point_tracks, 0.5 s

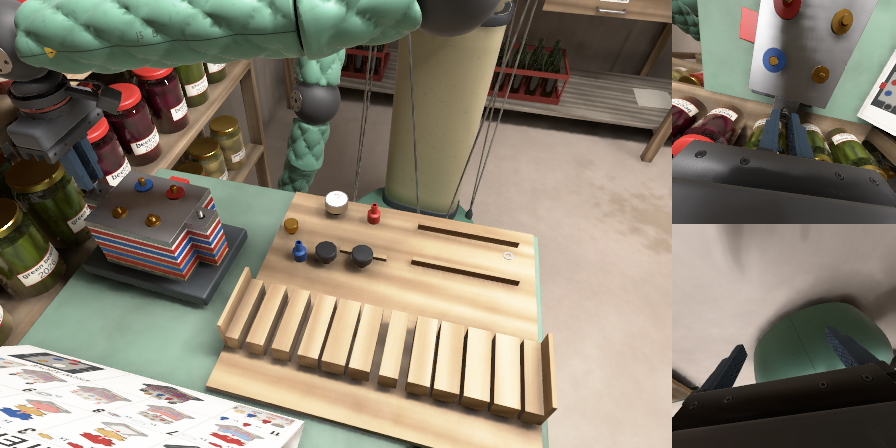R -100 126 1564, 46 43 78, -10 -84 53, 110. L -371 -72 667, 1 67 74, -26 72 -65, 14. Base. Camera 1441, -1 -67 -74
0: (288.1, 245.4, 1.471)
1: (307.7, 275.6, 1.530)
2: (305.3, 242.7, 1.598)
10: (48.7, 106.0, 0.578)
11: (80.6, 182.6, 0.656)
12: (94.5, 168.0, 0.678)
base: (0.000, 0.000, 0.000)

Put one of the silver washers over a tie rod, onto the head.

0: (288.2, 245.4, 1.471)
1: (307.7, 275.6, 1.530)
2: (305.3, 242.7, 1.598)
10: (49.9, 106.9, 0.577)
11: (84.6, 180.5, 0.659)
12: (92.9, 171.8, 0.672)
base: (0.000, 0.000, 0.001)
